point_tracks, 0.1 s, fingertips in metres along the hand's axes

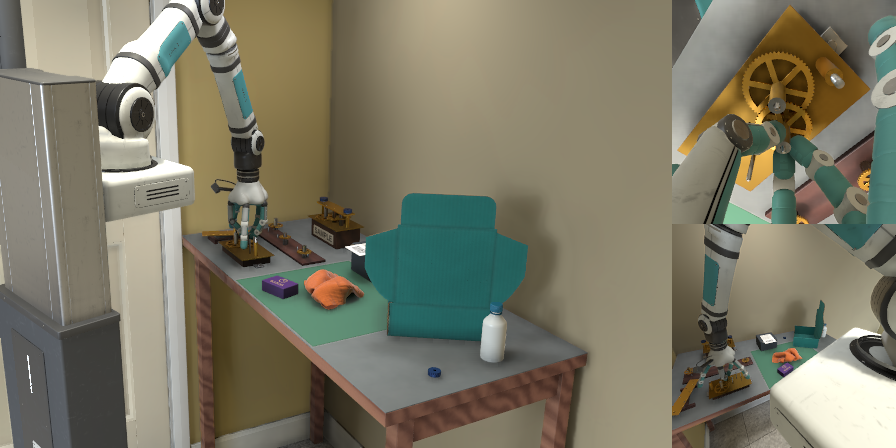R -237 26 1968, -3 96 29, 96 -6 29, 7, tips 0 -11 146, 91 -30 144, 6 9 147, -7 9 147, -91 -30 144. Camera 663, 2 -96 -29
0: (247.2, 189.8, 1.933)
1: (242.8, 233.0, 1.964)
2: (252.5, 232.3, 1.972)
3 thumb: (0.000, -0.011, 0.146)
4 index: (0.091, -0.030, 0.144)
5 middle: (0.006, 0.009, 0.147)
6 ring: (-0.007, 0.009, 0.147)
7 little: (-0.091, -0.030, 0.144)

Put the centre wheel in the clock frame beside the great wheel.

0: (247.3, 189.9, 1.934)
1: (244.1, 233.0, 1.965)
2: (251.3, 232.5, 1.971)
3 thumb: (0.000, -0.011, 0.145)
4 index: (0.091, -0.029, 0.145)
5 middle: (0.006, 0.008, 0.147)
6 ring: (-0.007, 0.008, 0.147)
7 little: (-0.092, -0.030, 0.144)
